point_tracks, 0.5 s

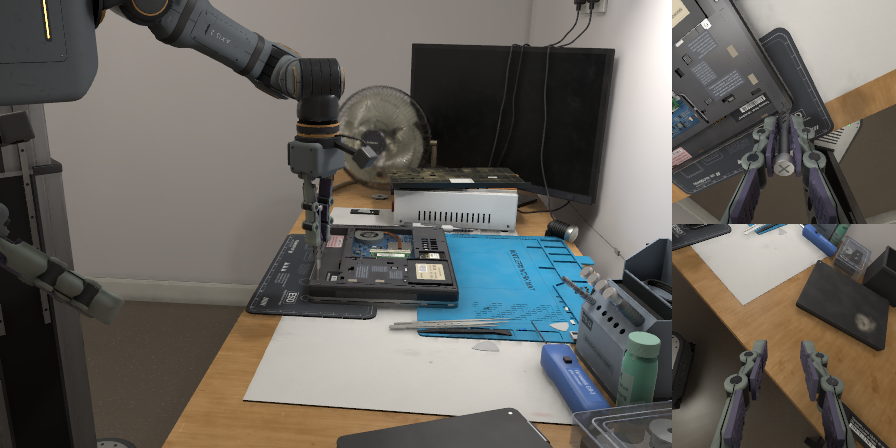R -212 65 539, 66 56 50, 60 -1 -80, 36. L -28 11 977, -1 95 30, -57 24 -78, 13. Camera 427, 0 -95 -30
0: (-46.7, 220.1, 0.480)
1: (79.1, 295.7, 0.562)
2: (98.0, 301.4, 0.517)
10: (316.9, 154.3, 0.941)
11: (310.5, 233.0, 0.964)
12: (323.1, 227.7, 0.990)

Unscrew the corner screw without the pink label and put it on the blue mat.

0: (-46.8, 220.3, 0.480)
1: (79.1, 295.8, 0.562)
2: (98.0, 301.5, 0.517)
10: (316.7, 154.4, 0.942)
11: (310.8, 229.8, 0.980)
12: (323.0, 231.0, 0.975)
